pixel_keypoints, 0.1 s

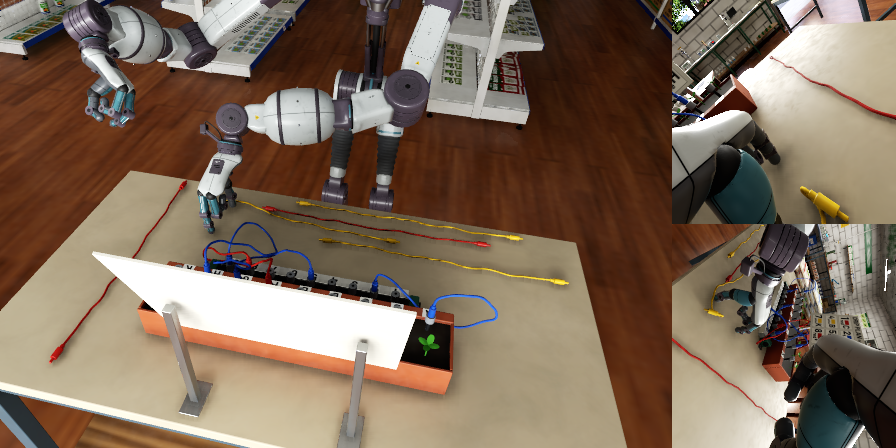R -565 -244 1162, -32 94 8, 89 33 -32, 11, tips 24 36 133, 26 81 135, 9 54 93. L -309 -27 1282, 4 76 64, 33 -62 71, 62, tips 20 -2 153, 20 -116 154, 9 -54 92. Base. Camera 861, 4 -75 -66

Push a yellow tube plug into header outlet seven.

R283278499265347498272351500t500500501i500499499m500500500 L377432505393475501380497508t502482500i502511502m500500500 B500500500
